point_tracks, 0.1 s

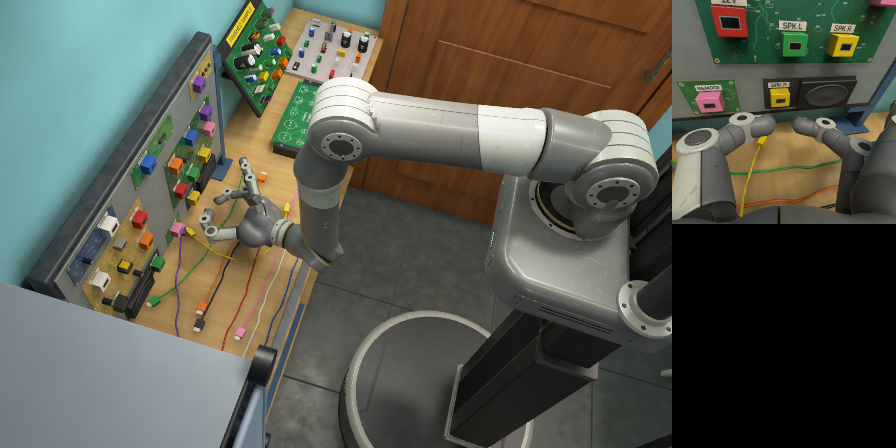R -280 -41 1248, -89 -32 33, 46 -71 53, 19, tips 0 -22 158, 30 125 157, 0 20 160, -30 124 157. Base. Camera 1946, 11 -55 -83
0: (255.2, 222.2, 1.208)
1: (205.5, 211.0, 1.238)
2: (215.5, 199.0, 1.258)
3: (0.000, -0.022, 0.158)
4: (0.030, 0.125, 0.157)
5: (0.000, 0.020, 0.160)
6: (-0.030, 0.124, 0.157)
base: (0.000, 0.000, 0.000)

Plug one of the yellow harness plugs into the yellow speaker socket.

0: (266.7, 223.7, 1.196)
1: (219.4, 212.4, 1.240)
2: (232.6, 199.7, 1.263)
3: (0.000, -0.026, 0.158)
4: (0.030, 0.125, 0.156)
5: (0.000, 0.023, 0.160)
6: (-0.030, 0.125, 0.157)
